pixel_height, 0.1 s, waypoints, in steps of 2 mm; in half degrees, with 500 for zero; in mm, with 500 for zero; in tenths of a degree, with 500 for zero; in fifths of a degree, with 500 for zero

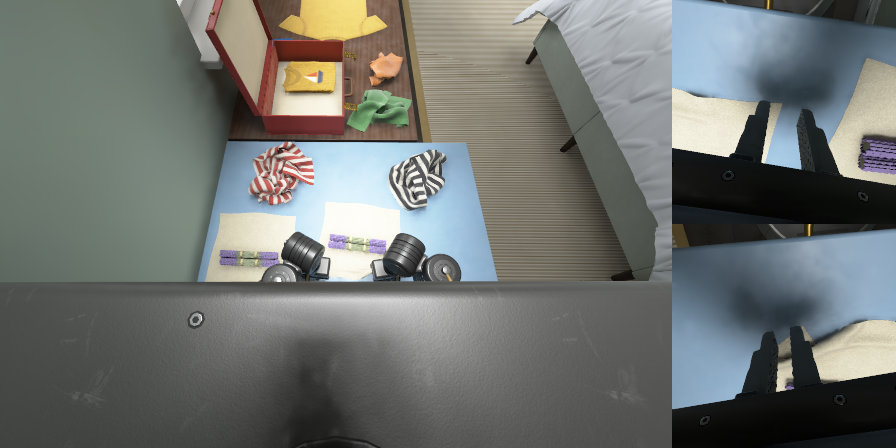R 147 778 180, 1 100 0, -99 1 -14, 14. L -72 777 184, -1 100 0, -99 -1 12, 28. Base. Head 0 66. Camera 1618, 0 91 41, 100 0 0

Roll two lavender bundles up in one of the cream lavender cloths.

R381274413500488501494 L318274414500501499500 B500500500 E496500
